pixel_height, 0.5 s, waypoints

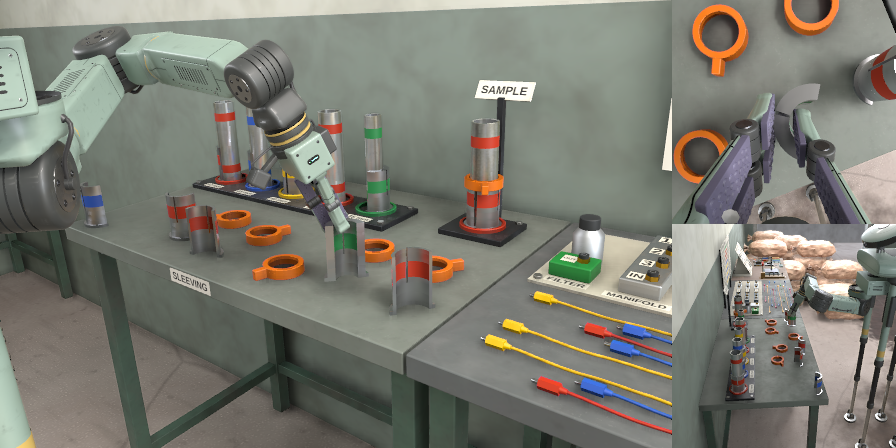R -17 305 866, 36 91 21, 46 3 -89, 14. Base. Camera 412, -2 34 94, 100 5 0

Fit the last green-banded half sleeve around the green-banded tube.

R333171139504437498486
